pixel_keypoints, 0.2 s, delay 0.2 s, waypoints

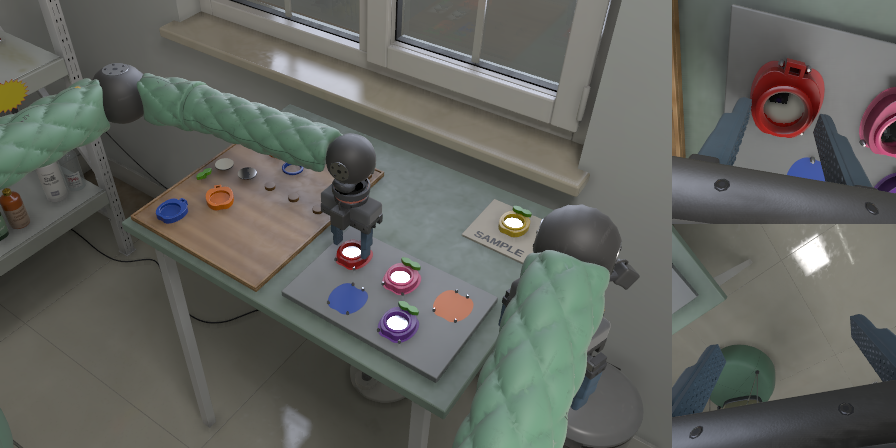R 258 177 875, 2 74 67, 57 54 -62, 110. L 31 40 1359, 2 74 67, 79 40 -47, 56. Camera 995, -2 -74 -67

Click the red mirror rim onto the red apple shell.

R722614500667660501744764500 L514459500526538503503520497
